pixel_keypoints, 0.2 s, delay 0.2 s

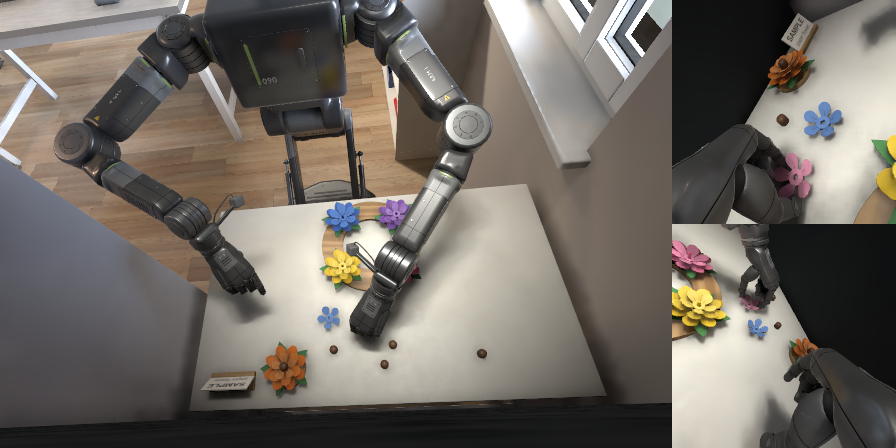R -206 138 830, 12 48 87, 66 62 -44, 46, tips 15 5 124, 15 89 126, 6 43 74, -10 40 66, -21 39 59. L 73 241 836, 12 48 87, 60 -73 32, 22, tips 15 -20 124, 15 -72 126, 7 -43 75, -10 -40 66, -21 -39 59. Base. Camera 868, -12 -48 -87

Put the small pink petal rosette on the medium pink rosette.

Rt500500500i500501500m500500500r500500499l500500500 L526618470532630471525644476t501496499i501505499m500500497r500500498l500500498 B500500500
